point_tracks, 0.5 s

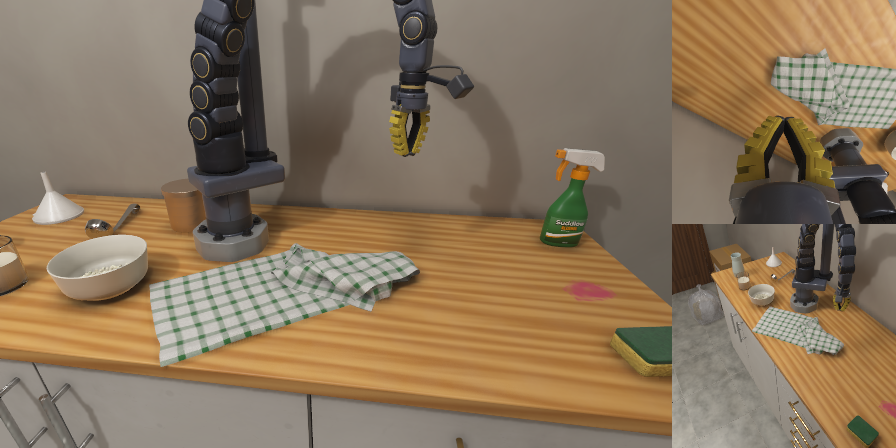R 122 -134 591, -1 90 44, -90 19 -40, 0. Camera 1297, 0 -90 -43
0: (413.8, 68.0, 0.539)
1: (411.1, 144.2, 0.595)
2: (401.6, 145.3, 0.587)

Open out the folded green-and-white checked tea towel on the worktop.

0: (401.9, 82.6, 0.535)
1: (402.3, 156.9, 0.597)
2: (388.2, 160.2, 0.578)
